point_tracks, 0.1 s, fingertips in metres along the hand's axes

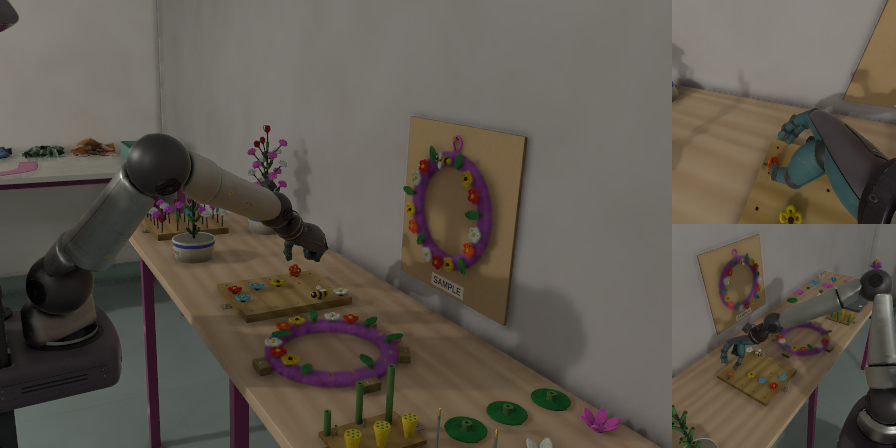R -85 74 1529, -25 63 73, 90 -13 42, 41, tips 15 18 124, 24 75 125, 6 75 125, -10 40 66, -22 39 59. Base. Camera 557, 3 -96 -26
0: (310.9, 222.2, 1.441)
1: (287.9, 255.5, 1.516)
2: (311.3, 251.7, 1.542)
3 thumb: (0.015, 0.018, 0.124)
4 index: (0.024, 0.075, 0.125)
5 middle: (0.006, 0.075, 0.125)
6 ring: (-0.010, 0.040, 0.066)
7 little: (-0.022, 0.039, 0.059)
base: (0.000, 0.000, 0.000)

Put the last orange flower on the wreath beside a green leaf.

0: (312.3, 235.7, 1.423)
1: (285.9, 259.8, 1.510)
2: (309.2, 255.2, 1.536)
7 little: (-0.021, 0.039, 0.059)
